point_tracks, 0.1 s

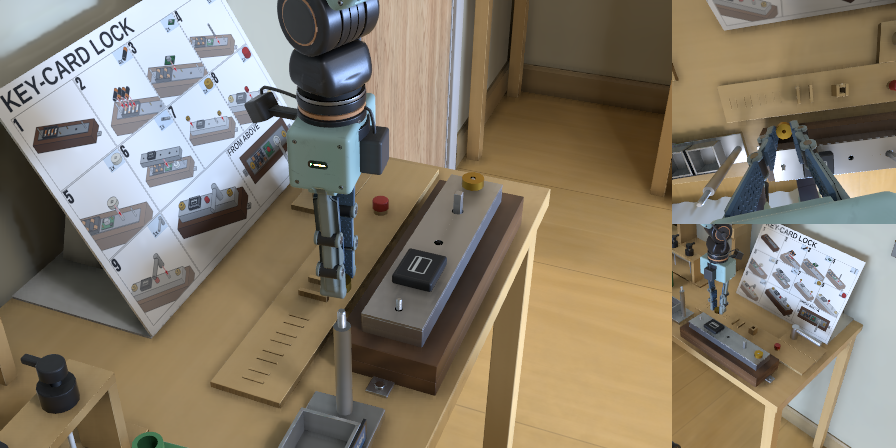R 2 46 961, 3 82 57, 28 -55 78, 24. Base. Camera 668, -3 -83 -56
0: (333.2, 167.7, 0.893)
1: (330.7, 280.1, 0.944)
2: (342.8, 255.0, 0.978)
base: (0.000, 0.000, 0.000)

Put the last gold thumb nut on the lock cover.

0: (344.5, 162.8, 0.882)
1: (351.5, 274.2, 0.936)
2: (345.0, 254.5, 0.964)
